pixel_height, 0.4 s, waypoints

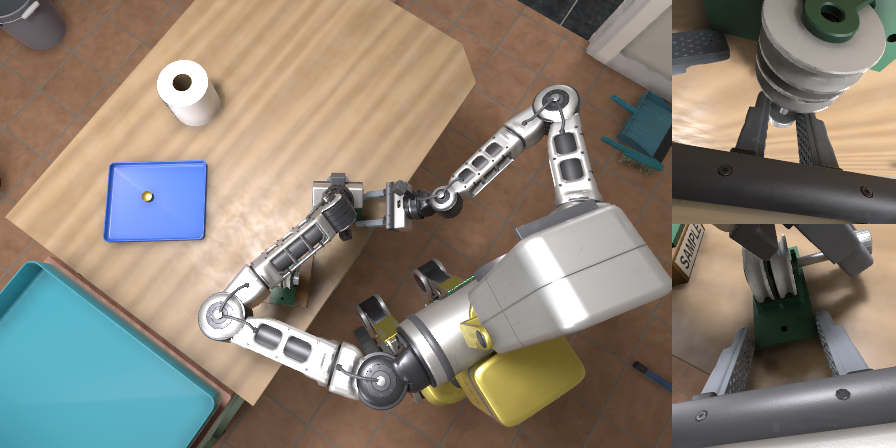R 65 1011 242, -86 50 3, 3 0 100, 56. L 7 989 310, 1 82 57, -100 0 2, 24. Base. Camera 1026, 0 98 20, 100 0 0

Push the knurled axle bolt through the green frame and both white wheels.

R361209015500500500490 L337187037500500500476 B500500500
